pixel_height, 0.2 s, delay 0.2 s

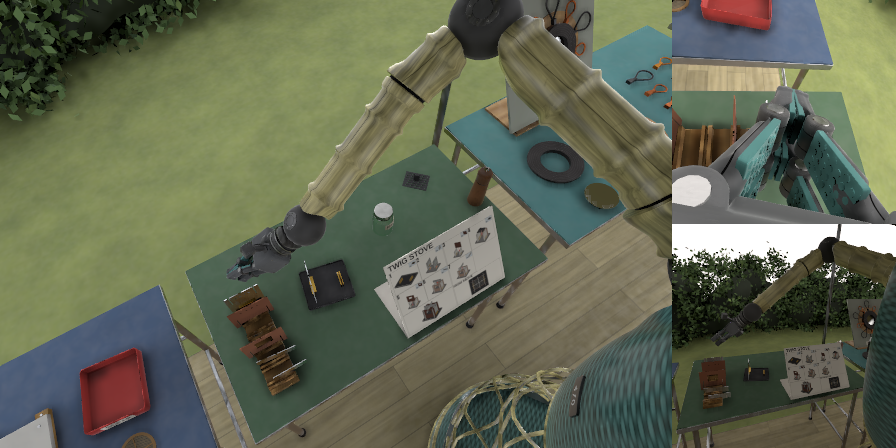R -285 841 396, -75 64 -15, -20 0 98, 0. Base. Camera 1042, -6 85 53, 100 7 0

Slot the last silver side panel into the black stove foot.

R239273195500495500540 B500500500
